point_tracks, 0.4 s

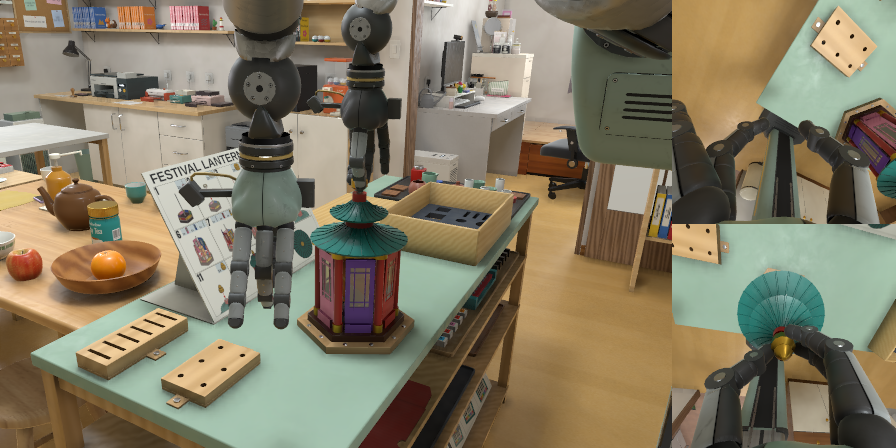R 45 -77 908, 0 93 37, 26 -35 90, 20, tips 0 -20 144, 23 10 147, 0 18 147, -23 77 145. L -80 74 655, -2 95 33, -1 -33 95, 33, tips 0 26 144, 23 -103 129, 0 -24 147, -23 -103 129. Base. Camera 1310, 1 -94 -33
0: (363.9, 103.5, 0.864)
1: (359.7, 179.9, 0.890)
2: (364.8, 173.2, 0.926)
3: (0.000, -0.020, 0.144)
4: (0.023, 0.010, 0.147)
5: (0.000, 0.018, 0.147)
6: (-0.023, 0.077, 0.145)
10: (266.2, 187.8, 0.616)
11: (270.8, 275.3, 0.680)
12: (266.0, 294.5, 0.630)
13: (0.000, 0.026, 0.144)
14: (0.023, -0.103, 0.129)
15: (0.000, -0.024, 0.147)
16: (-0.023, -0.103, 0.129)
base: (0.000, 0.000, 0.000)

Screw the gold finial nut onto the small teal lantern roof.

0: (363.7, 105.8, 0.866)
1: (360.4, 180.7, 0.899)
2: (363.6, 176.5, 0.921)
3: (0.000, -0.006, 0.139)
4: (0.023, 0.000, 0.143)
5: (0.000, 0.005, 0.142)
10: (266.3, 187.6, 0.617)
11: (270.8, 275.1, 0.681)
12: (266.0, 294.4, 0.630)
13: (0.000, 0.026, 0.145)
15: (0.000, -0.025, 0.146)
16: (-0.023, -0.102, 0.129)
